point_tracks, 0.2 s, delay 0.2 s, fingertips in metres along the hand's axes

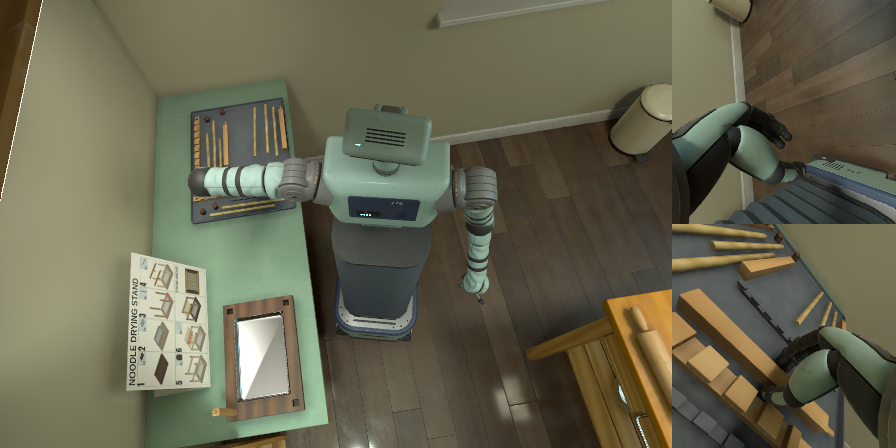R -312 -182 1733, 7 41 91, -18 -89 42, 31, tips 13 18 105, 18 61 106, 3 61 106. L 528 242 1773, -34 40 85, -64 56 -52, 30, tips 13 -18 104, 17 -61 105, 3 -60 105. Base. Camera 2300, -6 -41 -91
0: (251.3, 162.4, 1.624)
1: (259.2, 183.7, 1.723)
2: (257.9, 173.2, 1.744)
3 thumb: (0.013, 0.018, 0.105)
4 index: (0.018, 0.061, 0.106)
5 middle: (0.003, 0.061, 0.106)
10: (480.0, 272.5, 1.671)
11: (458.8, 284.9, 1.760)
12: (464.6, 277.3, 1.786)
13 thumb: (0.013, -0.018, 0.104)
14 index: (0.017, -0.061, 0.105)
15 middle: (0.003, -0.060, 0.105)
base: (0.000, 0.000, 0.000)

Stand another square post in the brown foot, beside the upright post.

0: (251.4, 162.8, 1.627)
1: (259.2, 183.4, 1.726)
2: (258.0, 174.1, 1.745)
3 thumb: (0.013, 0.017, 0.105)
4 index: (0.018, 0.050, 0.106)
5 middle: (0.003, 0.050, 0.106)
